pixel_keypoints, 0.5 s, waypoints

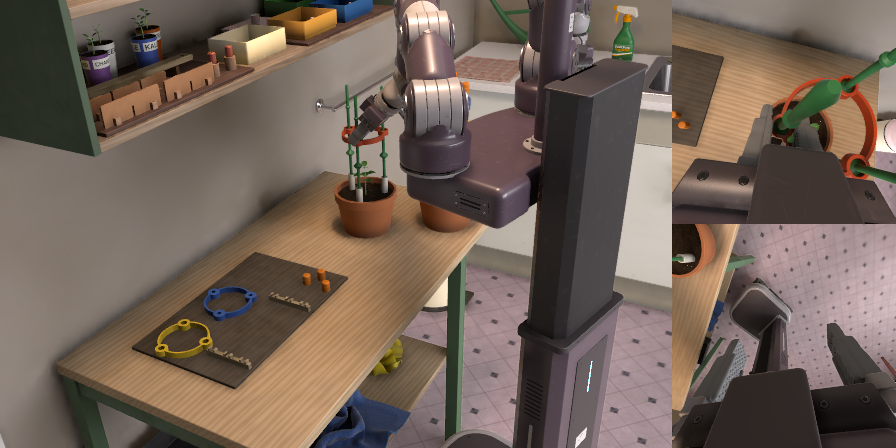R 563 -314 1743, 6 88 47, 99 -12 11, 94. L 53 -227 1864, -55 53 64, 47 -44 76, 27. Base. Camera 977, -6 -88 -47

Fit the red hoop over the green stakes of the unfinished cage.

R732235500705311500749304500 L547354514522393508518398519 B500500500
